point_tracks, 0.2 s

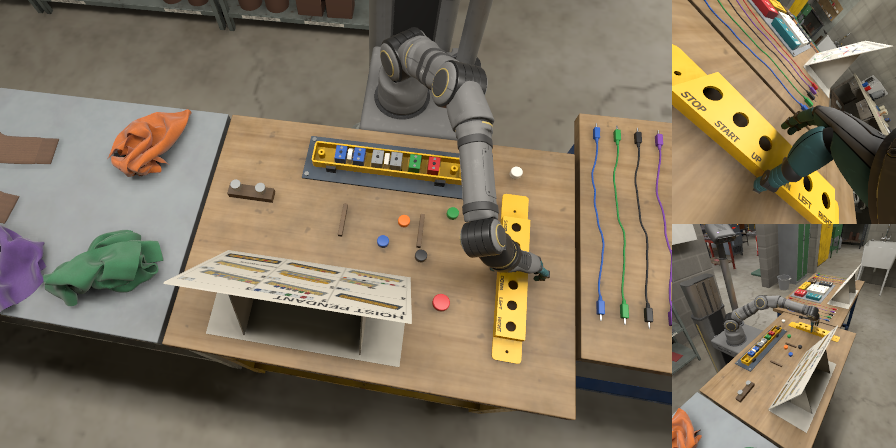R 377 99 1009, 7 38 92, 98 14 -13, 75, tips 13 -5 104, 20 83 105, 5 84 105. Base. Camera 1035, -7 -38 -92
0: (532.4, 251.8, 0.898)
1: (491.3, 266.6, 1.016)
2: (538.1, 273.7, 1.003)
3: (0.013, -0.005, 0.104)
4: (0.020, 0.083, 0.105)
5: (0.005, 0.084, 0.105)
base: (0.000, 0.000, 0.000)

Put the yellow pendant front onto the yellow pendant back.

0: (529.0, 254.8, 0.913)
1: (491.2, 269.3, 1.029)
2: (532.7, 275.7, 1.018)
3: (0.013, 0.000, 0.104)
4: (0.020, 0.078, 0.105)
5: (0.005, 0.079, 0.105)
